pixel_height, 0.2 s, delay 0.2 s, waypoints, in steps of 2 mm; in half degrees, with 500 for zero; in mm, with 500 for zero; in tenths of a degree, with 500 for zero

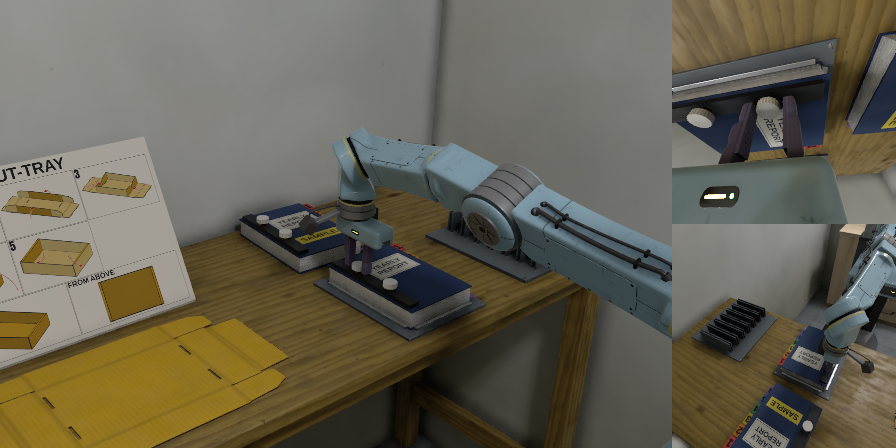R 47 661 1323, -2 100 1, -67 -2 74, 31. Base. Camera 1531, 1 41 91, 100 -3 0

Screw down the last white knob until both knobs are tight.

R349262434500403498500 B500499500
